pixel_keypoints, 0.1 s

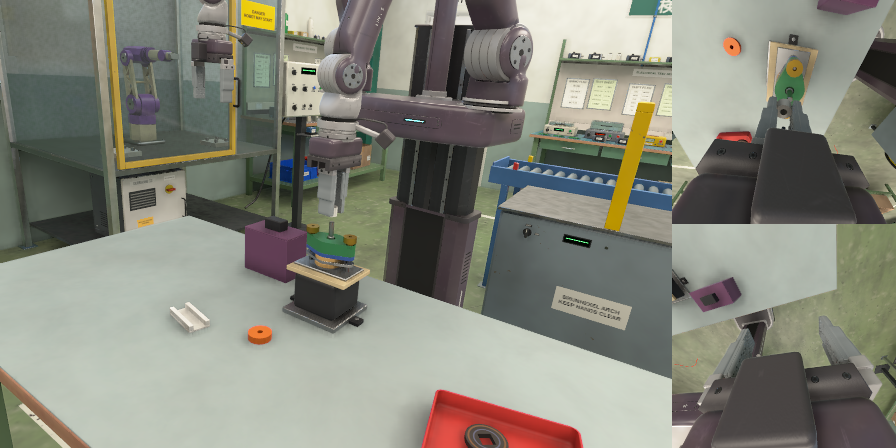R -294 -307 1075, -8 94 32, -77 -26 58, 94. L -8 -31 804, -8 95 31, 58 -20 79, 21. Base. Camera 438, 7 -95 -31

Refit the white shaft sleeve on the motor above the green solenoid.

R376227500 L501372509501469507490475512 B500500500
